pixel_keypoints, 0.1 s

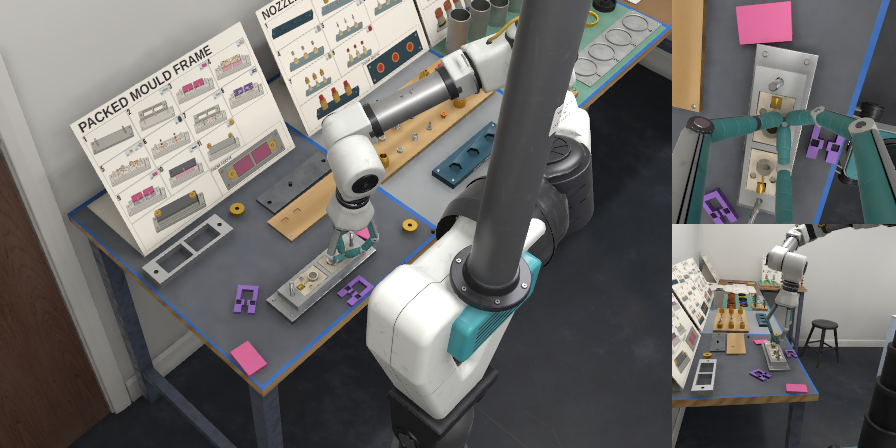R 15 56 1670, -7 52 85, 44 78 -44, 4, tips 0 -8 199, 8 4 199, -8 4 199. Base. Camera 2182, 1 -63 -78

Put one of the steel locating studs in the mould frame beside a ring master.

R512495502505537501509548502t500503499i495497498m505497499 B500500500
